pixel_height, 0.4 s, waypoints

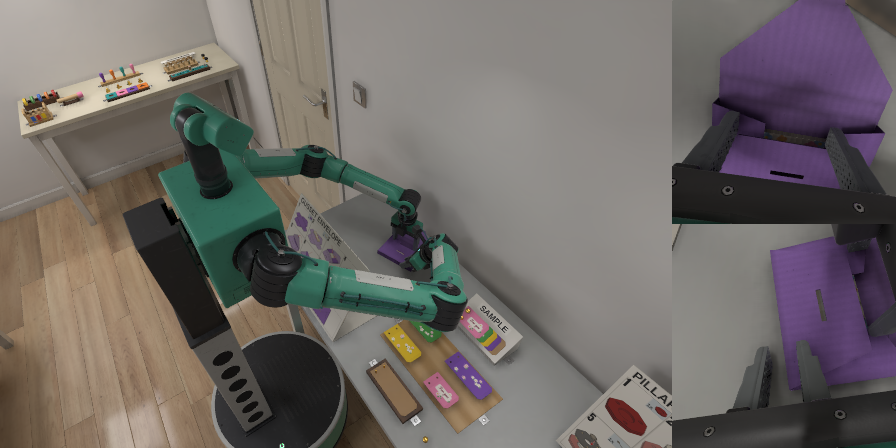R 159 1200 970, -51 78 37, 64 5 77, 23. L 169 1210 1078, -2 100 2, 76 3 -65, 80. Base. Camera 1234, -6 71 70, 100 8 0

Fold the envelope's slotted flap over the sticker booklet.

R401266030500500499501 L400247015498500499499 B500500500
